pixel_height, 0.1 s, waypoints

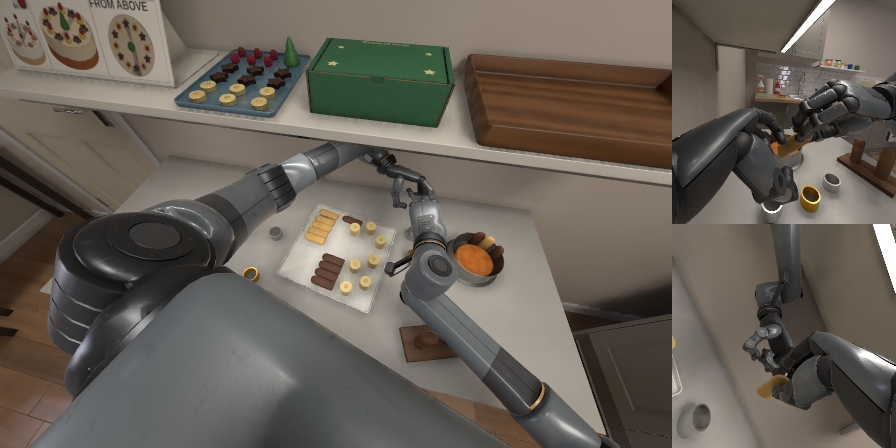R 235 478 354, 47 66 58, -18 -57 80, 8, tips 17 34 124, 25 59 125, 6 58 124, -13 40 64. L 223 505 398, 16 64 -75, -94 33 9, 19, tips 17 -21 108, 26 -71 109, 6 -44 75, -13 -41 66. Base. Head 30 56. Camera 659, 0 83 56, 100 0 0

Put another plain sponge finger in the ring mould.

R442216189491541514492t501504499i500498500m500499500r500500500 L394217128524543498499t500500501i500501500m500500499r500500499 B500500500 E496500
